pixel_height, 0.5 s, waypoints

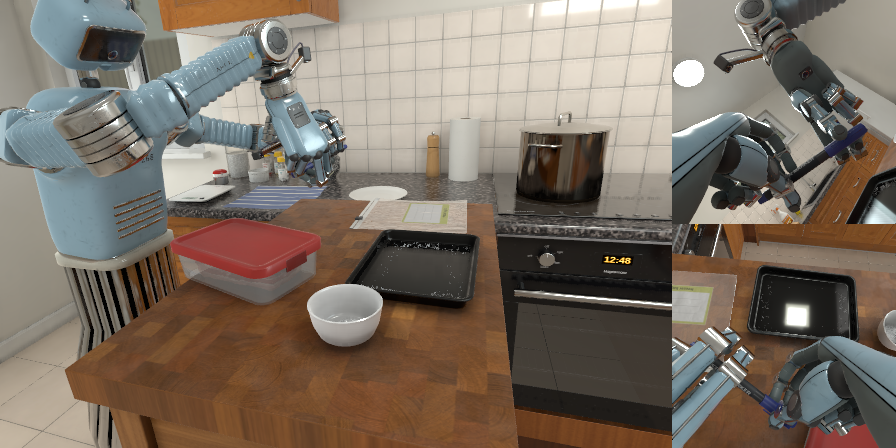R -74 163 810, -34 64 69, 57 72 -39, 7, tips 16 74 127, 26 98 128, 7 98 128, -10 64 58, -22 63 51. L -18 144 868, 55 72 -42, -34 66 67, 27, tips 16 -68 127, 26 -111 128, 7 -111 128, -9 -63 72, -20 -61 63. Camera 339, -2 33 94, 100 6 0

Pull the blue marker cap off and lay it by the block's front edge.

R303168176500500500493t502516494i498489497m498490496r500501500l500500500 L330150199502499497490t500495500i500505500m500505500r500500501l500500500
